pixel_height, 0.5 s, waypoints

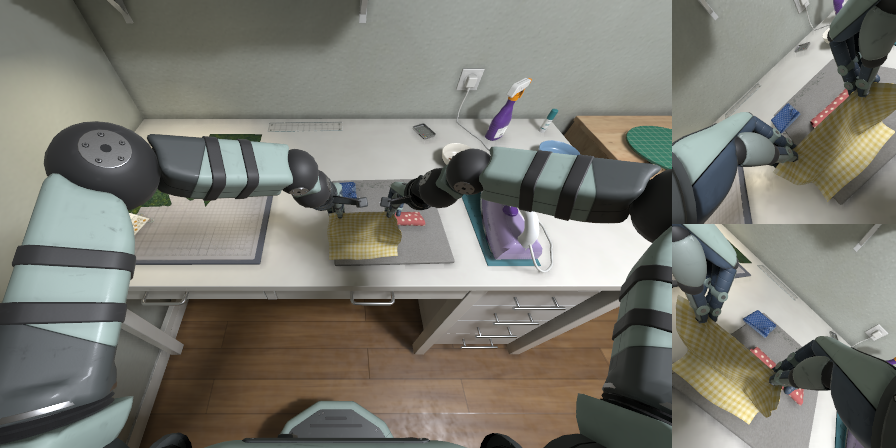R 131 523 442, -21 98 -4, -4 3 100, 0, tips 13 37 105, 18 44 106, 3 39 106, -10 38 102. L 10 525 441, 21 98 -5, -4 -4 -100, 0, tips 12 -37 105, 18 -44 106, 3 -41 107, -11 -38 102. Base. Head 0 52. Camera 817, 0 79 61, 100 0 0

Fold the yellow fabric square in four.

R386210268505501500500t501510497i499492497m501497498r499500500 L339211266504499500501t503482494i499512496m501506496 B501500500 E498500
